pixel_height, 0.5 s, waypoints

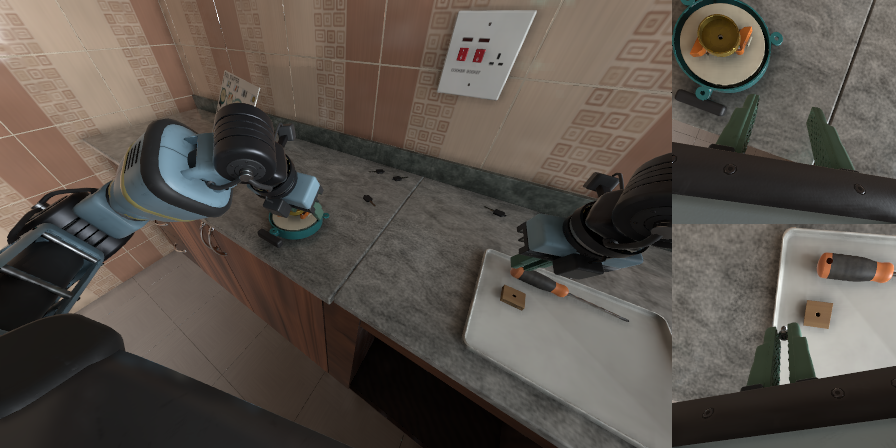R 332 319 244, 6 93 36, 97 4 -26, 10. L -62 294 360, 23 86 47, 91 -1 -42, 49. Base. Head 17 43. Camera 447, 0 68 73, 100 0 0

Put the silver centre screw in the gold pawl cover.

R514254150518489493490 L305209153 B500500500 E501500
